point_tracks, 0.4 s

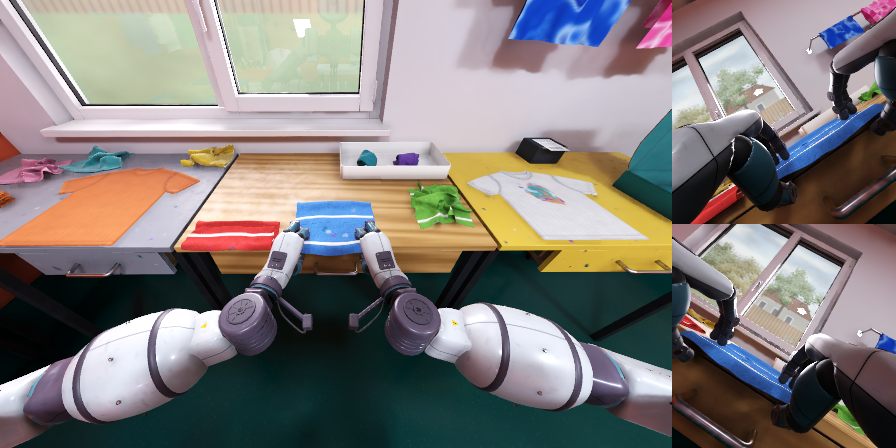R 73 62 617, -13 -2 99, -10 -99 -3, 38, tips 22 28 154, 30 86 155, 6 87 155. L -95 63 617, 12 -2 99, -12 99 3, 40, tips 21 -26 153, 30 -85 155, 6 -87 155. Base. Head 0 42. Camera 1220, 0 -74 -67
0: (375.0, 252.1, 0.498)
1: (362.6, 256.0, 0.618)
2: (360.6, 235.2, 0.616)
3: (0.022, 0.028, 0.154)
4: (0.030, 0.086, 0.155)
5: (0.006, 0.087, 0.155)
10: (286.2, 252.2, 0.498)
11: (299.5, 256.4, 0.618)
12: (301.9, 235.0, 0.616)
13: (0.021, -0.026, 0.153)
14: (0.030, -0.085, 0.155)
15: (0.006, -0.087, 0.155)
base: (0.000, 0.000, 0.000)
head: (0.001, 0.732)

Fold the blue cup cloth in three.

0: (376.0, 251.7, 0.492)
1: (363.1, 252.9, 0.612)
2: (361.5, 237.5, 0.611)
3: (0.022, 0.036, 0.154)
4: (0.030, 0.076, 0.155)
5: (0.006, 0.079, 0.155)
10: (285.2, 252.0, 0.492)
11: (299.1, 253.7, 0.612)
12: (301.0, 237.2, 0.611)
13: (0.021, -0.032, 0.153)
14: (0.030, -0.076, 0.155)
15: (0.006, -0.078, 0.155)
